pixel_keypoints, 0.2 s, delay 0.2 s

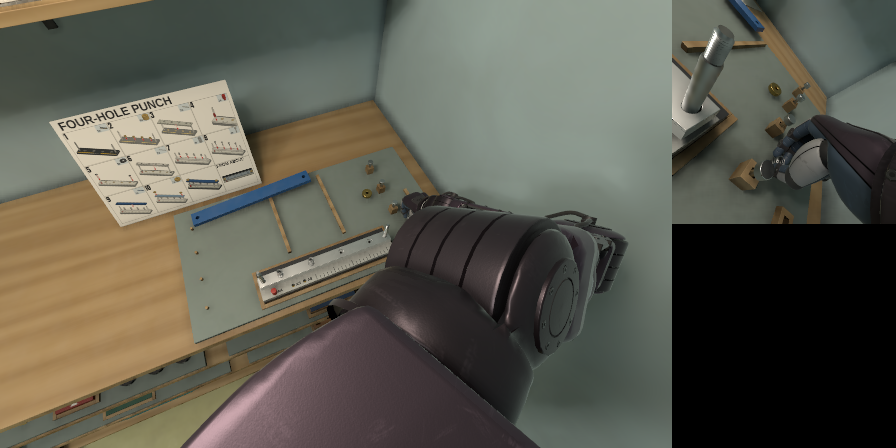R 208 -19 844, 12 45 89, -38 -80 46, 6, tips 13 31 103, 20 50 105, 5 49 105, -8 33 51, -17 33 46. Base. Head -48 60. Camera 761, 0 -50 -87

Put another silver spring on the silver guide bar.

R580442460577483467573475463t500509497i499496498m500494498r500500498l500500498 E501500
